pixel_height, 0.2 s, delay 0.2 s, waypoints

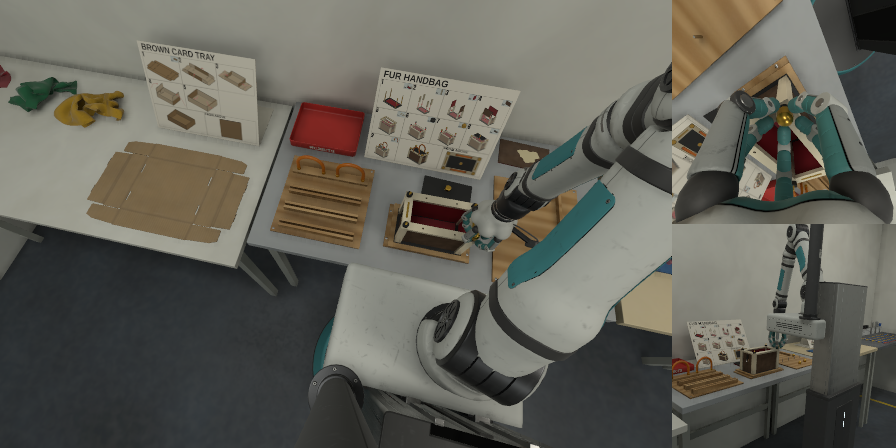R 385 785 303, 1 100 0, -99 0 16, 28, tips 0 -22 146, 21 -7 146, 13 18 147, -13 18 147, -21 -7 147. Base. Camera 938, 0 92 39, 100 0 0

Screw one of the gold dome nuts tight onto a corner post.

R475234153500432500499t500501500i500500500m500500500r501500499l501500500
